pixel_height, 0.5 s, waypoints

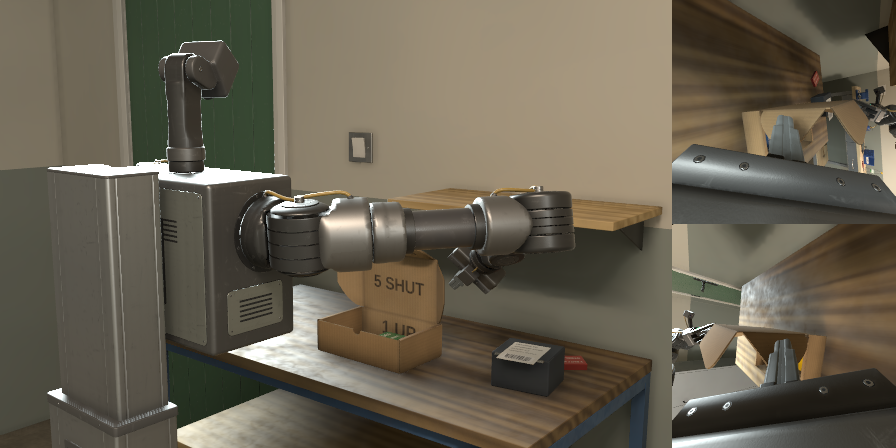R 261 413 1675, -33 57 75, 71 68 -20, 0. L 8 413 1906, 78 57 -26, 26 -68 -69, 0. Base. Camera 598, 0 17 99, 100 1 0

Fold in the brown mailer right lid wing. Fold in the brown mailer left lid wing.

R438277187500507500500 L355263185500493500501 B500500500
